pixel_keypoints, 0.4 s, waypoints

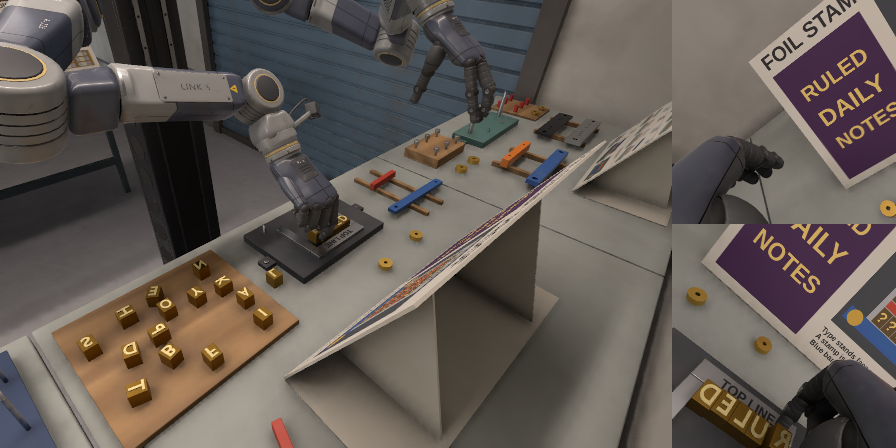R -36 10 672, -5 80 59, 77 41 -49, 8, tips 15 32 124, 16 64 125, 7 45 63, -10 42 56, -22 41 51. L 187 -203 660, -5 81 59, -75 -42 51, 96, tips 15 12 123, 21 -106 124, 4 -106 125, -13 -107 122, -28 -104 102. Base. Camera 1305, 5 -81 -59

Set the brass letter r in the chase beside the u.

R481423510475509506483516511t501511497i502489496m500500500r500500500l501500500 L624208500 B500500500
